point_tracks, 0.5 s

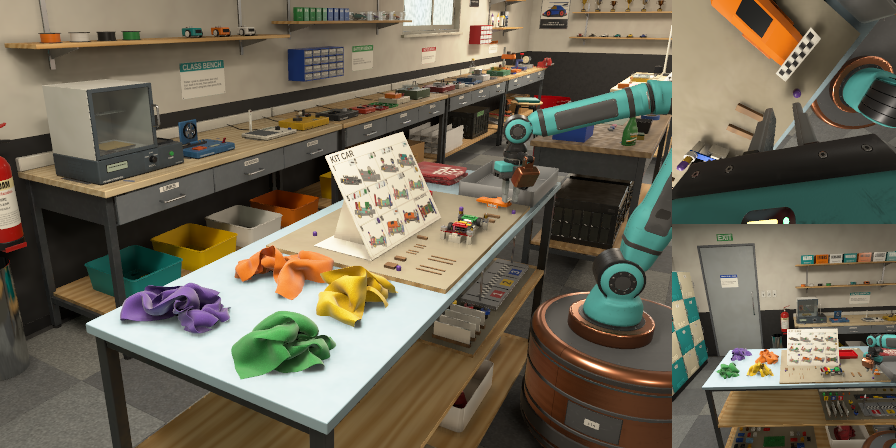R 563 -83 1877, -1 94 33, 98 -6 20, 25. Base. Camera 618, 0 -94 -33
0: (512.9, 160.9, 1.837)
1: (502.6, 197.6, 1.872)
2: (515.3, 196.9, 1.881)
base: (0.000, 0.000, 0.000)

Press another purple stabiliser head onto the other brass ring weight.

0: (517.9, 163.7, 1.852)
1: (508.0, 200.3, 1.885)
2: (519.8, 199.0, 1.898)
